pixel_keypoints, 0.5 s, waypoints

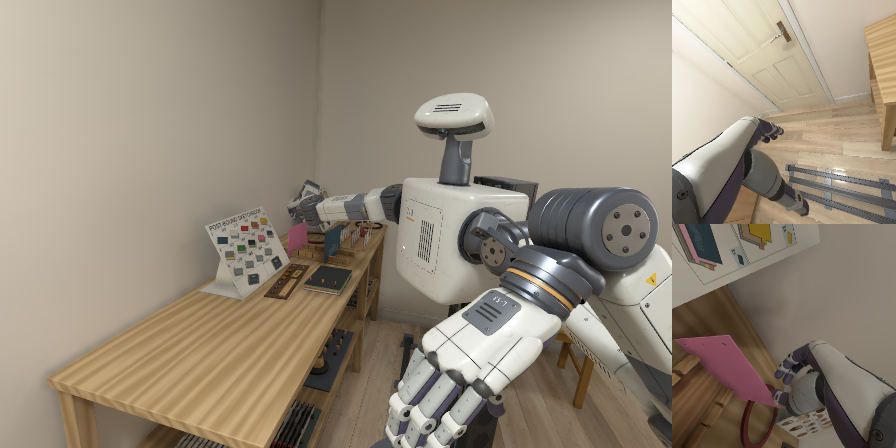R -193 -36 1701, 15 67 73, -94 -13 32, 14, tips 15 32 124, 24 61 125, 6 61 126, -10 40 66, -22 39 60. L 111 190 323, -5 97 25, 95 -3 32, 96, tips 15 12 123, 21 -106 124, 4 -106 125, -13 -107 122, -28 -104 102. Base. Camera 590, 5 -97 -25

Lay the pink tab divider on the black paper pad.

R456477509464502509460501507t500504500i499496500m500494500r500501499l500500500 L630621500 B500500500
